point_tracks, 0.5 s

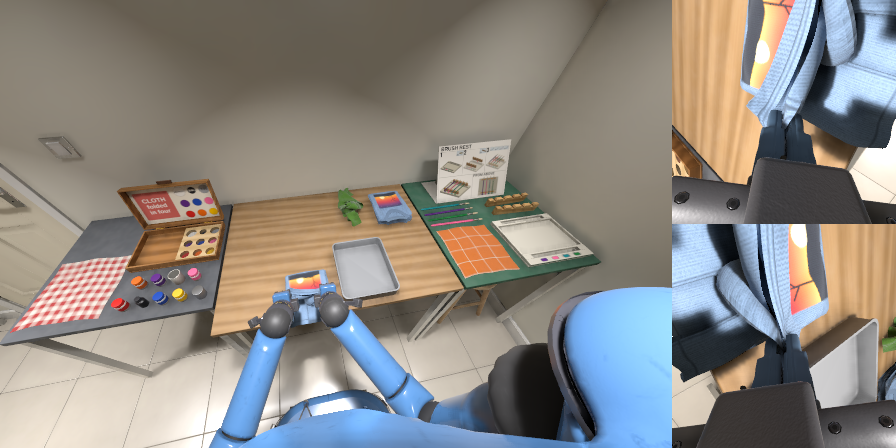R -39 246 810, -16 6 99, -11 -99 5, 6. L -170 264 793, -8 5 100, 18 98 -4, 6. Base. Camera 845, 0 -68 -74
0: (328.6, 300.2, 0.692)
1: (324.7, 294.8, 0.809)
2: (323.9, 287.5, 0.811)
10: (281.6, 308.8, 0.673)
11: (287.7, 301.3, 0.792)
12: (286.4, 293.9, 0.793)
base: (0.000, 0.000, 0.000)

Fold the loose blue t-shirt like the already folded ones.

0: (330.5, 314.7, 0.697)
1: (325.9, 302.1, 0.816)
2: (325.3, 295.2, 0.814)
10: (284.4, 323.5, 0.679)
11: (289.2, 308.5, 0.799)
12: (287.9, 301.7, 0.796)
